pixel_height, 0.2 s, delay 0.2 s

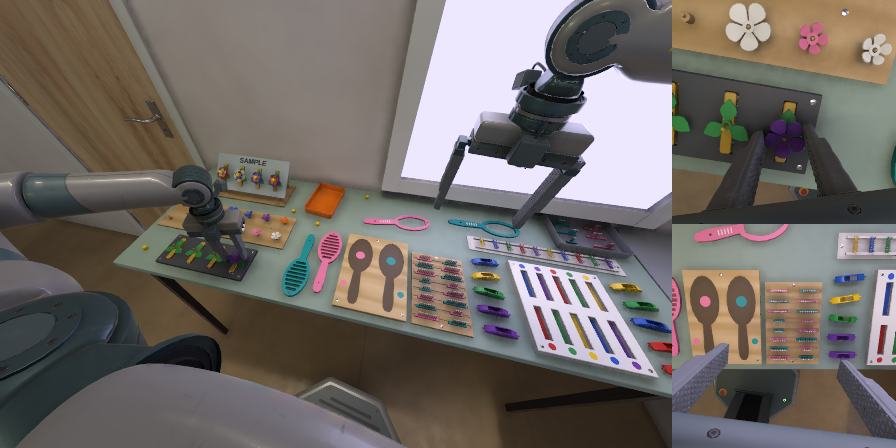R 268 297 306, 0 100 0, 93 0 -36, 128. L -304 557 382, 0 100 0, 100 0 9, 45. Base. Camera 592, 0 74 67, 100 0 0

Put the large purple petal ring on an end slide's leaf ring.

R476209296 L234256026500500500515 B500500500
